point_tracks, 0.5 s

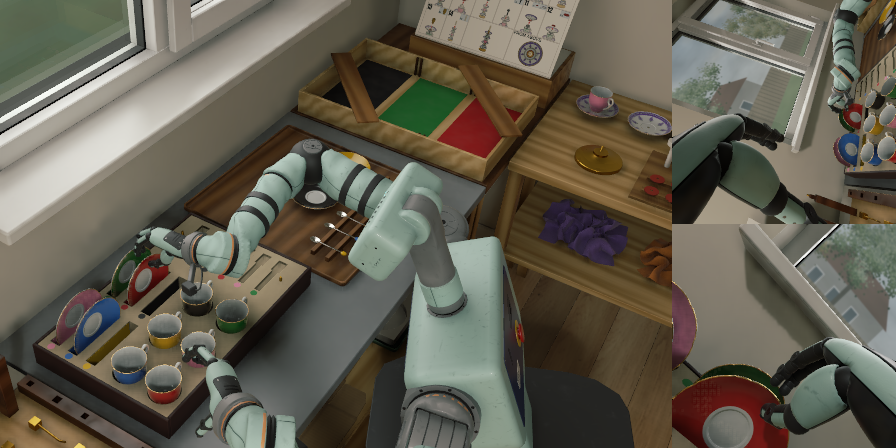R -365 63 1649, -57 42 71, -66 -75 -9, 18, tips 13 24 104, 20 55 106, 6 55 105. L -188 230 1158, -59 34 73, 15 94 -32, 81, tips 13 10 103, 18 -89 104, 3 -90 105. Camera 1259, 7 -77 -64
0: (173.0, 230.1, 1.564)
1: (152.7, 263.1, 1.651)
2: (139.2, 248.5, 1.648)
3: (0.013, 0.024, 0.104)
4: (0.020, 0.055, 0.106)
5: (0.006, 0.055, 0.105)
10: (241.9, 373.8, 1.070)
11: (200.3, 430.3, 1.142)
12: (193.1, 356.1, 1.174)
13: (0.013, 0.010, 0.103)
14: (0.018, -0.089, 0.104)
15: (0.003, -0.090, 0.105)

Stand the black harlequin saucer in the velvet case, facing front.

0: (193.8, 192.8, 1.565)
1: (176.6, 233.6, 1.647)
2: (160.7, 220.3, 1.644)
3: (0.013, 0.023, 0.104)
5: (0.005, 0.056, 0.105)
10: (242.0, 373.8, 1.070)
11: (200.4, 430.3, 1.142)
12: (193.2, 356.2, 1.174)
15: (0.003, -0.089, 0.105)
